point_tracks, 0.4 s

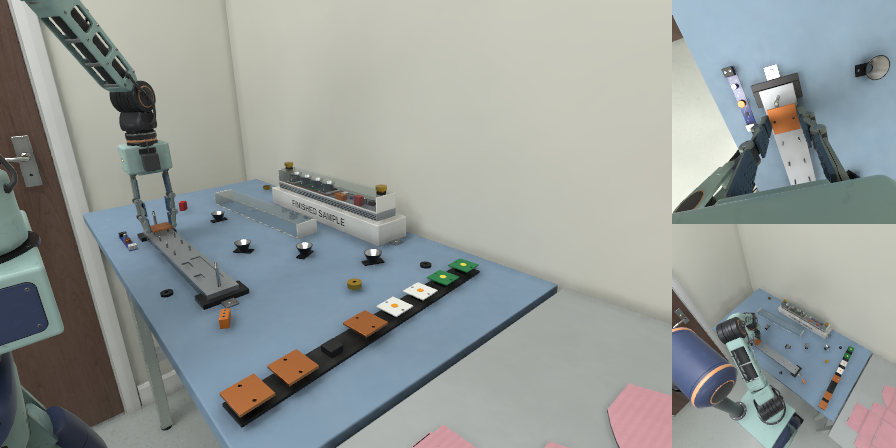R -420 -8 965, 4 94 35, 79 -25 56, 45. Base. Camera 355, -4 -94 -34
0: (147.5, 169.8, 0.923)
1: (143.5, 222.9, 0.947)
2: (171.8, 216.2, 0.983)
base: (0.000, 0.000, 0.000)

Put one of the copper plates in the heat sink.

0: (147.9, 171.6, 0.924)
1: (146.3, 223.9, 0.951)
2: (169.8, 218.3, 0.981)
